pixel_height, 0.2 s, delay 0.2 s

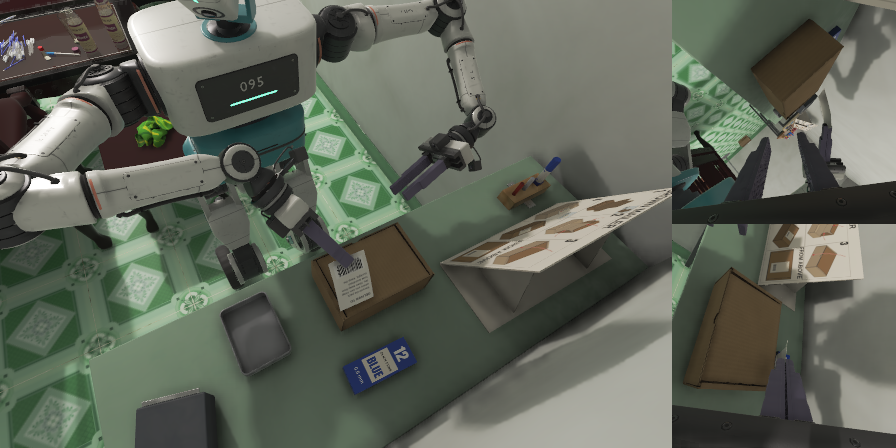R 46 600 286, 71 62 -34, 31 -70 -65, 0. L 187 651 489, -74 28 -62, 39 -58 -72, 40. Base. Camera 792, 4 86 52, 100 -5 0

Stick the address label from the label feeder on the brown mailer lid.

R374241199504495502499 L401190141 B500500500
